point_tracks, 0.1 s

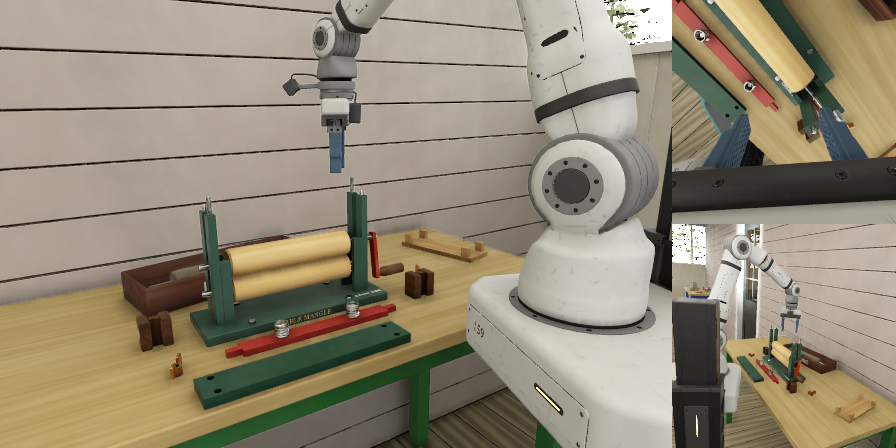R 3 -115 887, 1 97 24, 9 -24 97, 66. Base. Camera 390, -2 -97 -24
0: (335.8, 98.4, 0.858)
1: (334.6, 166.1, 0.846)
2: (338.4, 160.7, 0.929)
base: (0.000, 0.000, 0.000)

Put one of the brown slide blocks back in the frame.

0: (359.6, 104.9, 0.870)
1: (355.1, 171.8, 0.859)
2: (364.1, 165.8, 0.940)
